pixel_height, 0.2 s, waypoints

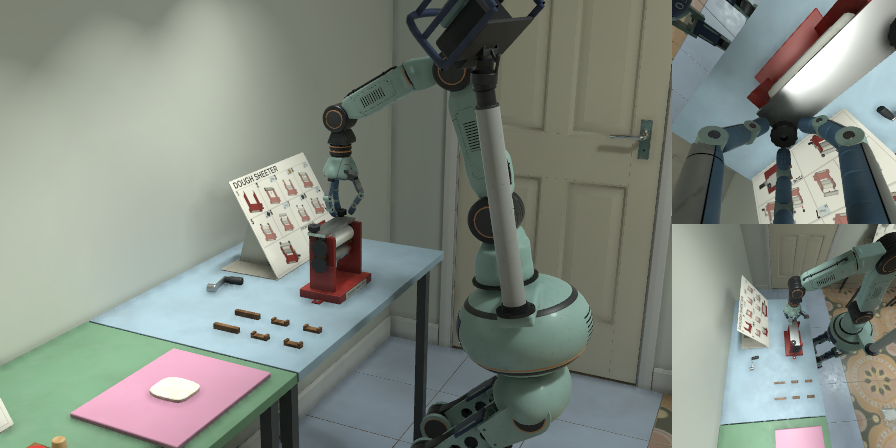R 9 634 2156, 0 100 0, -98 0 21, 39, tips 0 -27 146, 24 13 147, -24 13 147. Base. Camera 835, 0 30 95, 100 1 0

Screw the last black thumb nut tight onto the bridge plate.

R340208201500441500499t500501500i500500500m500500500 B500500500
